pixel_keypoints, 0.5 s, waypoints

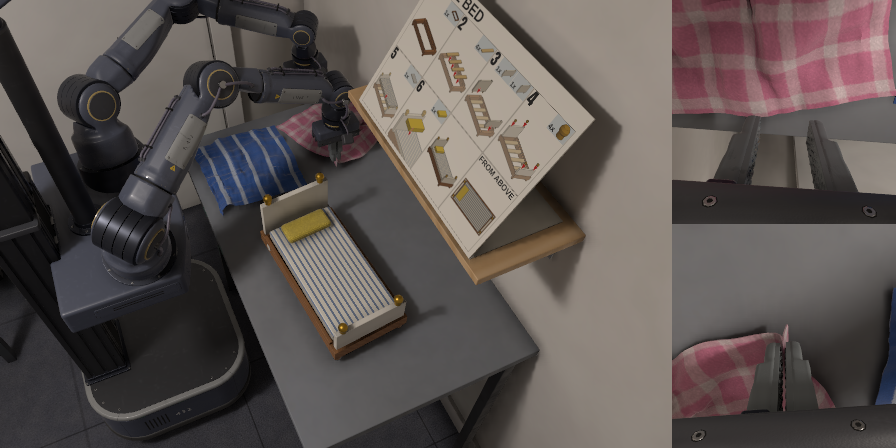R -2 -180 1636, -1 59 81, -91 32 -25, 3. L -82 -356 1748, -1 59 80, -91 33 -25, 35. Base. Camera 2019, 1 -59 -81

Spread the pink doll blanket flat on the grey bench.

R499346500503393501493399499 L457276497451331496468321498 B500500500
